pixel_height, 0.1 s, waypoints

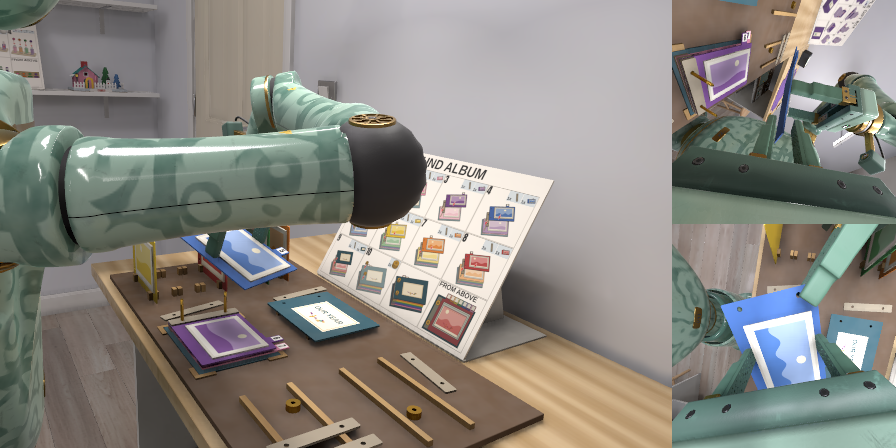R -129 236 782, -29 94 20, 57 0 82, 83. L -156 225 855, 15 25 -96, 29 -94 -19, 22. Camera 401, 1 25 97, 100 -5 0

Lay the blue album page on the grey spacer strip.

R237239165501499499490 L227219176500500500500
